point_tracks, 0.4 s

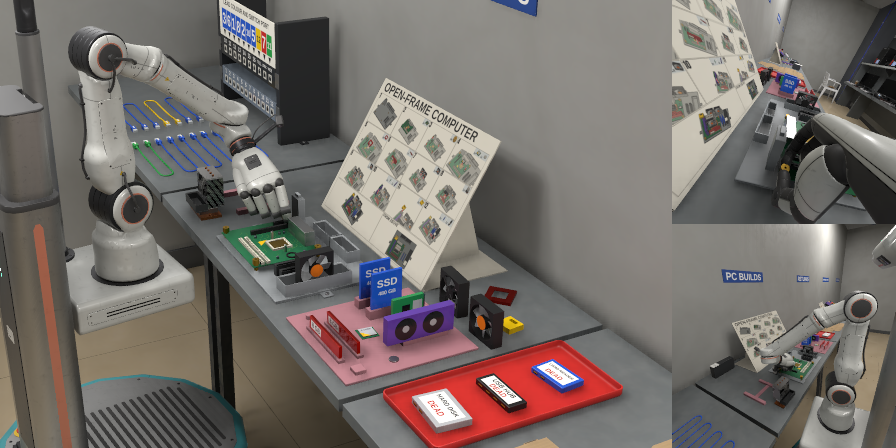R -121 -7 2543, 34 87 36, 26 28 -93, 0, tips 24 51 153, 26 80 156, 9 64 89, -15 61 80, -31 59 73. Base. Camera 1888, 0 -91 -42
0: (266.7, 176.2, 2.500)
1: (284.0, 218.9, 2.552)
2: (285.7, 221.2, 2.534)
3: (0.024, 0.051, 0.153)
4: (0.026, 0.080, 0.156)
5: (0.009, 0.064, 0.089)
6: (-0.015, 0.061, 0.080)
7: (-0.031, 0.059, 0.073)
base: (0.000, 0.000, 0.000)

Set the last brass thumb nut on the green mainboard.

0: (266.8, 177.9, 2.500)
1: (284.0, 220.4, 2.553)
2: (285.8, 222.7, 2.535)
3: (0.026, 0.074, 0.142)
4: (0.031, 0.057, 0.141)
6: (-0.015, 0.062, 0.079)
7: (-0.030, 0.059, 0.073)
